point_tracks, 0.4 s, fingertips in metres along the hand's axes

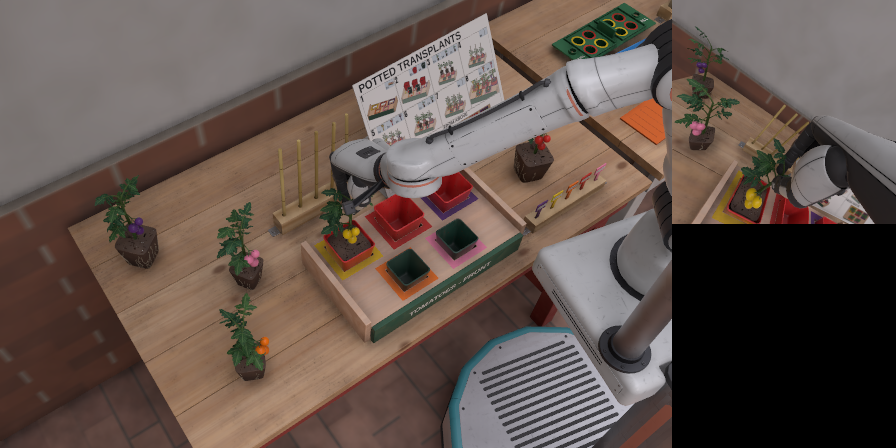R 29 -45 1377, -4 53 85, -52 -74 43, 0, tips 22 54 177, 23 79 178, 9 64 90, -15 61 79, -31 59 73. Base. Camera 2119, 0 -58 -82
0: (353.1, 164.7, 1.276)
1: (351.8, 204.1, 1.373)
2: (346.6, 196.9, 1.382)
3 thumb: (0.022, 0.054, 0.177)
4 index: (0.023, 0.079, 0.178)
5 middle: (0.009, 0.064, 0.090)
6 ring: (-0.015, 0.061, 0.079)
7 little: (-0.031, 0.059, 0.073)
base: (0.000, 0.000, 0.000)

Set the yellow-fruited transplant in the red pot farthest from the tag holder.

0: (353.1, 164.5, 1.275)
1: (353.4, 206.1, 1.370)
2: (345.1, 194.7, 1.384)
3 thumb: (0.021, 0.041, 0.177)
4 index: (0.021, 0.092, 0.178)
5 middle: (0.009, 0.063, 0.097)
6 ring: (-0.015, 0.061, 0.084)
7 little: (-0.031, 0.059, 0.077)
